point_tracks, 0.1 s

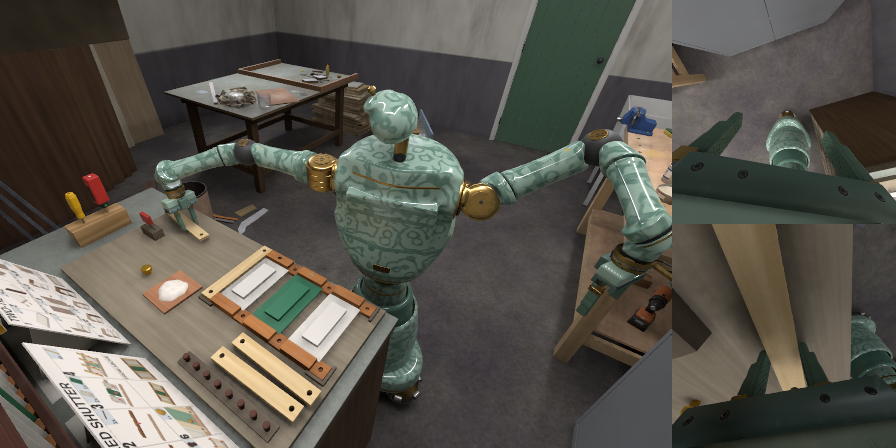R -561 2 1276, 18 88 45, 66 -45 61, 39. L 620 182 783, -2 80 61, -91 24 -34, 110. Base. Camera 827, 1 -80 -61
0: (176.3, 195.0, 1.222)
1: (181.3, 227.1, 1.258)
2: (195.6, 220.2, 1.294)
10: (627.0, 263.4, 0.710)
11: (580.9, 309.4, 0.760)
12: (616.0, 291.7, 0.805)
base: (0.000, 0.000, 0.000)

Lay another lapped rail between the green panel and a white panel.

0: (175.5, 192.4, 1.214)
1: (181.7, 224.3, 1.253)
2: (193.9, 218.4, 1.284)
10: (627.1, 263.4, 0.710)
11: (580.9, 309.5, 0.760)
12: (616.1, 291.7, 0.805)
